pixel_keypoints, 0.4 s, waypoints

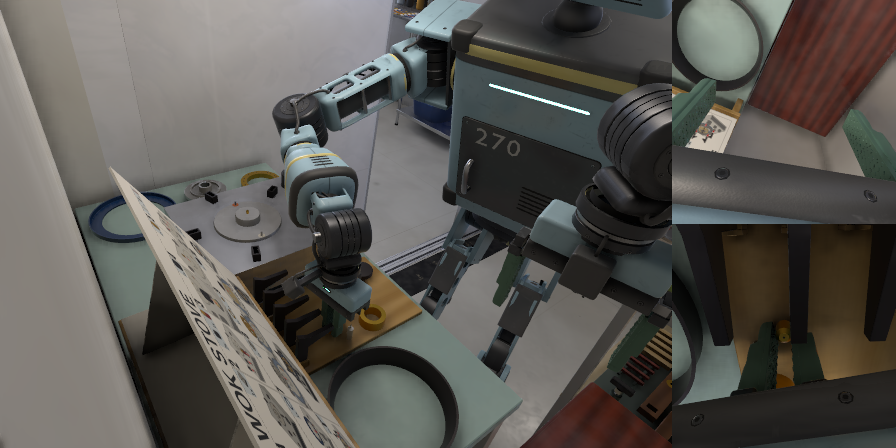R -6 182 757, -8 81 58, -72 -45 53, 13. L 232 104 443, -8 80 59, 75 44 -50, 110. Base. Camera 1426, 8 -80 -59

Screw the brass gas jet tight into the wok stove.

R492501463491588472483579463 L770512501 B499500500
